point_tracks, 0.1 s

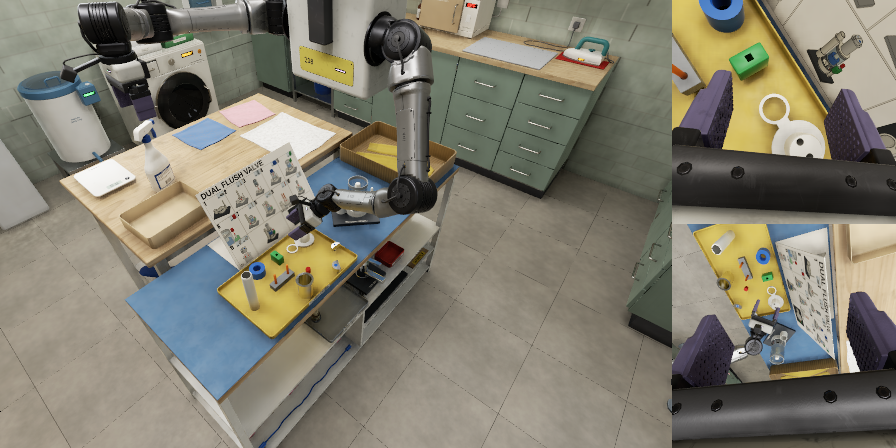R -460 -271 849, 0 76 65, -71 -46 53, 94. L -147 10 1270, -77 55 33, -18 -68 71, 76. Base. Camera 1012, 0 -72 -69
0: (115.1, 50.4, 0.770)
1: (146.3, 113.1, 0.818)
2: (125.3, 98.8, 0.879)
10: (318.4, 206.1, 1.230)
11: (291.0, 216.5, 1.304)
12: (293.7, 235.6, 1.236)
base: (0.000, 0.000, 0.000)

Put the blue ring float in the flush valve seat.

0: (115.0, 50.1, 0.770)
1: (146.3, 112.8, 0.818)
2: (125.3, 98.6, 0.879)
10: (306.8, 216.3, 1.218)
11: (279.8, 226.6, 1.291)
12: (282.1, 245.9, 1.224)
